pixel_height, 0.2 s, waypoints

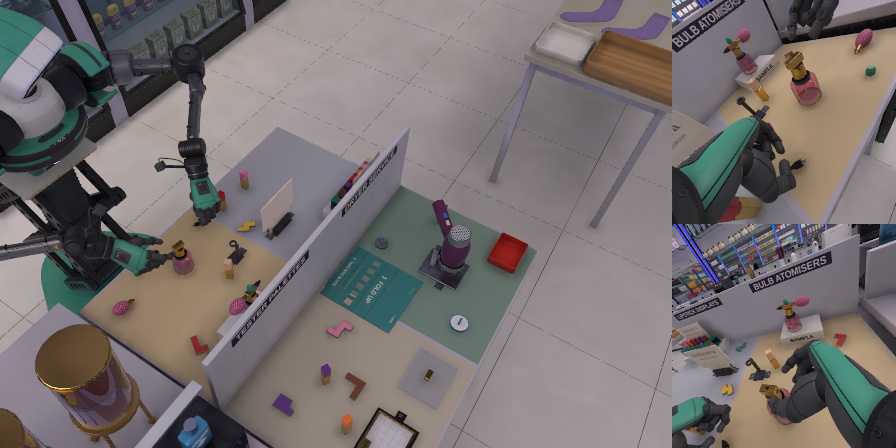R -416 1268 932, 57 55 61, 72 2 -69, 25, tips 15 19 124, 15 74 125, 7 44 74, -10 40 66, -22 39 59. L -362 1370 1112, -13 99 -8, -47 1 88, 2, tips 18 -33 104, 19 -58 104, 6 -43 72, -10 -40 65, -21 -39 58. Base. Camera 1397, 3 78 63, 100 -3 0

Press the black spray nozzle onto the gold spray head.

R164249123504498496500t500500500m500500500r500500500l500500500 L200219025503502496509t500504502i499493503m500500501r500500501l500500501 B501500500
